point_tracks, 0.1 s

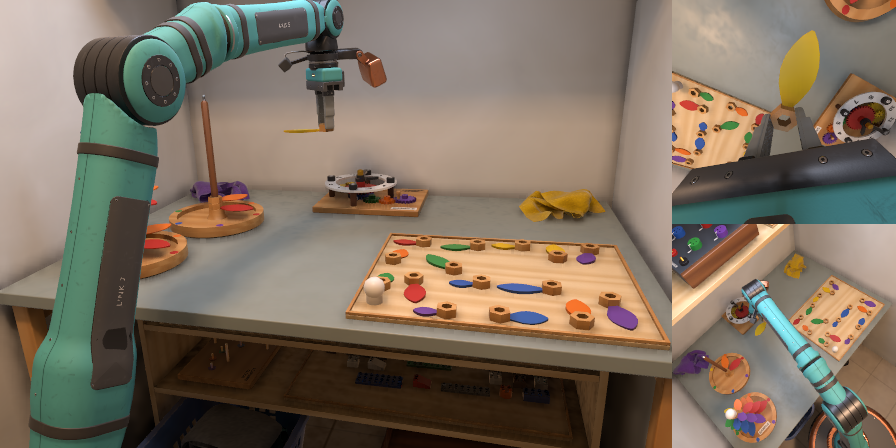R -23 -233 1263, 5 95 30, -38 -26 89, 32. Base. Camera 456, -4 -95 -31
0: (322.1, 67.3, 1.227)
1: (329.2, 122.7, 1.240)
2: (321.0, 120.4, 1.286)
base: (0.000, 0.000, 0.000)

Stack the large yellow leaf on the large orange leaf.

0: (293.2, 54.0, 1.252)
1: (295.9, 108.6, 1.265)
2: (296.6, 106.4, 1.313)
